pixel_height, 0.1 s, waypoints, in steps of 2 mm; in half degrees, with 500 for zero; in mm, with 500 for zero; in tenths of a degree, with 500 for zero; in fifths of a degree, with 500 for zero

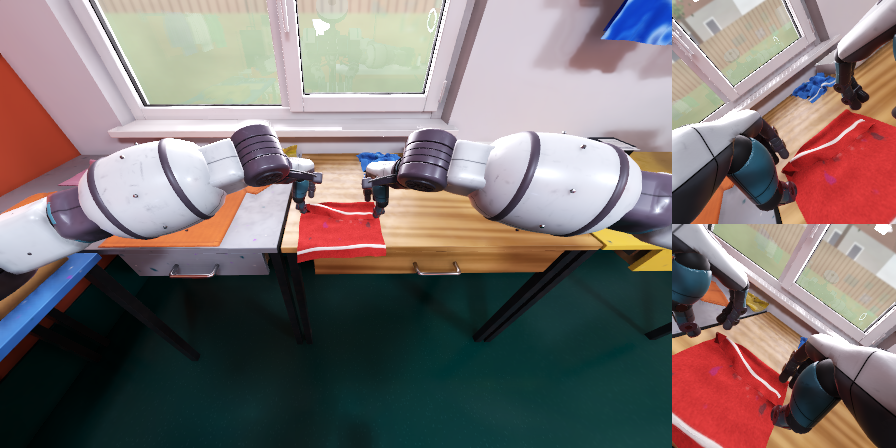R 104 372 497, -3 98 18, -16 -18 97, 40, tips 22 28 153, 30 88 155, 5 88 155. L -86 372 517, 2 98 17, -16 18 -97, 40, tips 22 -28 153, 30 -88 155, 5 -89 154. Base. Head 0 42. Camera 1221, 0 67 74, 100 0 0

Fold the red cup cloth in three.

R373203425500500500501t500499500i500500501m500500500 L306198424500500500499t500498500i500502500m500502500 B500500500 E498501
